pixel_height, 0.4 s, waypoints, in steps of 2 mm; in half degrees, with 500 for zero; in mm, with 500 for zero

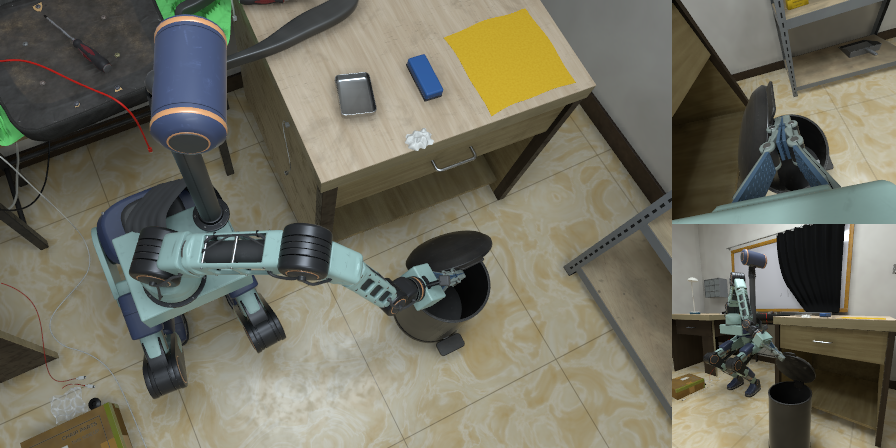R 393 1465 427, 74 58 35, 44 -1 -90, 0. Camera 2010, 5 93 36, 100 -5 0

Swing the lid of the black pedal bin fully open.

R442240290500499501500
